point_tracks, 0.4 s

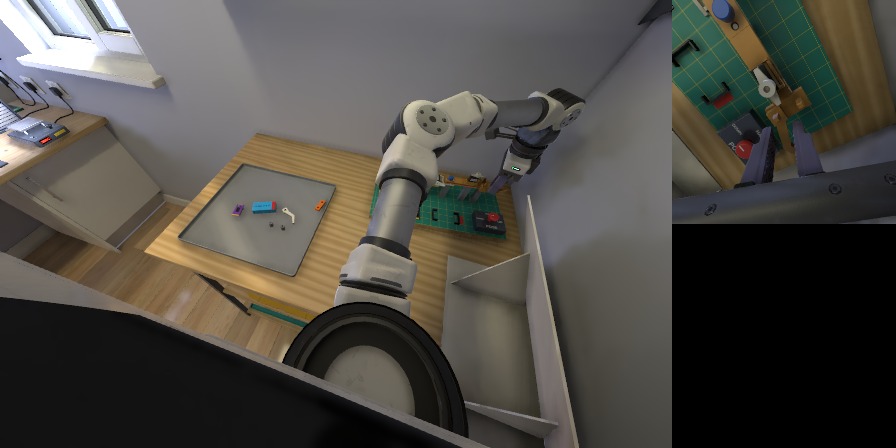R 461 -108 651, -1 59 81, 54 -68 50, 21. Base. Head 18 54. Camera 571, 0 -59 -81
0: (521.6, 150.8, 0.554)
1: (492.2, 190.0, 0.641)
2: (494.8, 181.6, 0.661)
base: (0.000, 0.000, 0.000)
head: (0.319, 0.943)

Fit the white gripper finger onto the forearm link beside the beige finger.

0: (524.9, 134.6, 0.517)
1: (493.5, 178.5, 0.604)
2: (496.3, 170.0, 0.624)
